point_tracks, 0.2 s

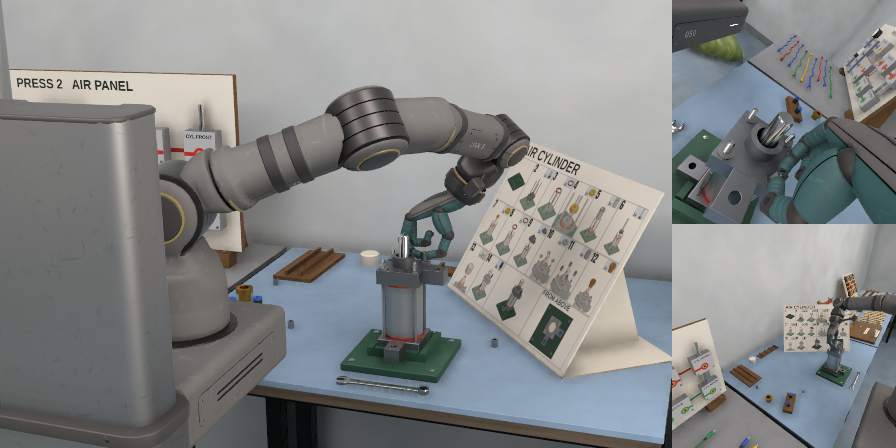R 133 55 1496, -5 99 13, -88 -11 47, 1, tips 16 28 90, 15 47 91, 5 36 60. Base. Camera 1414, -2 -96 -27
0: (427.6, 180.7, 1.481)
1: (428.7, 260.2, 1.491)
2: (416.1, 258.4, 1.501)
3: (0.016, 0.028, 0.090)
4: (0.015, 0.047, 0.091)
5: (0.005, 0.036, 0.060)
base: (0.000, 0.000, 0.000)

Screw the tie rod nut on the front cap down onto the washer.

0: (434.3, 182.4, 1.472)
1: (426.6, 261.6, 1.486)
2: (419.3, 258.2, 1.503)
3: (0.019, 0.054, 0.072)
4: (0.021, 0.024, 0.072)
5: (0.005, 0.036, 0.057)
